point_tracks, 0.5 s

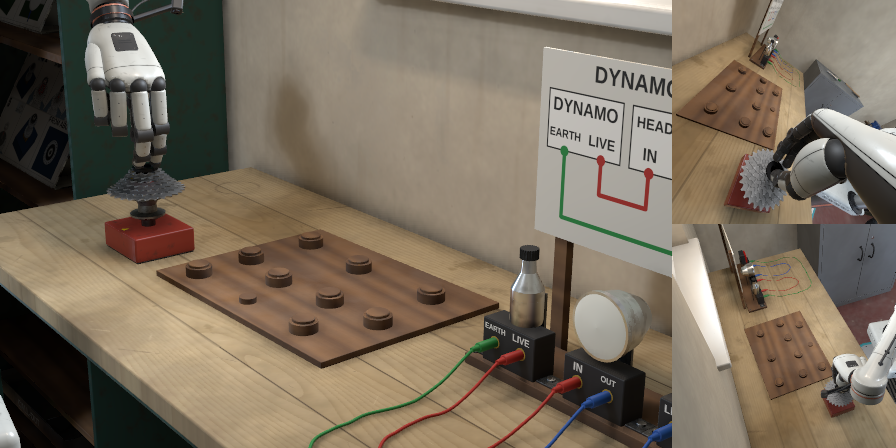R -290 -109 1695, 0 95 31, 38 29 -88, 13, tips 23 49 177, 34 83 178, 9 83 178, -14 57 94, -31 55 85. Camera 581, -1 -95 -31
0: (139.4, 72.0, 1.658)
1: (140.7, 148.3, 1.710)
2: (145.8, 153.3, 1.680)
3: (0.023, 0.049, 0.177)
4: (0.034, 0.083, 0.178)
5: (0.009, 0.083, 0.178)
6: (-0.014, 0.057, 0.094)
7: (-0.031, 0.055, 0.085)

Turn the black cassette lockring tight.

0: (140.1, 71.6, 1.658)
1: (135.1, 149.5, 1.700)
2: (154.0, 151.1, 1.690)
3: (0.021, 0.050, 0.177)
4: (0.034, 0.084, 0.178)
7: (-0.030, 0.055, 0.085)
